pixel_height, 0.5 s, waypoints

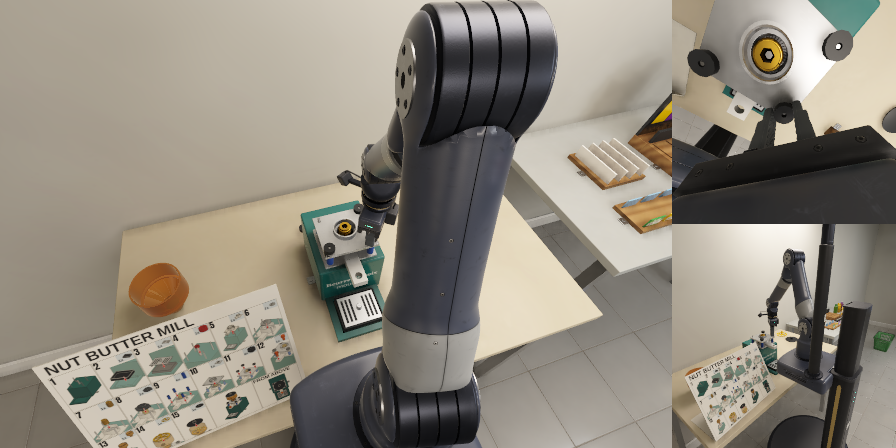R 84 627 445, 0 100 0, 35 0 94, 26. Base. Head -17 53. Camera 850, 0 80 61, 100 0 0

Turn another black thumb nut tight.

R371234223501604500494 B500500500
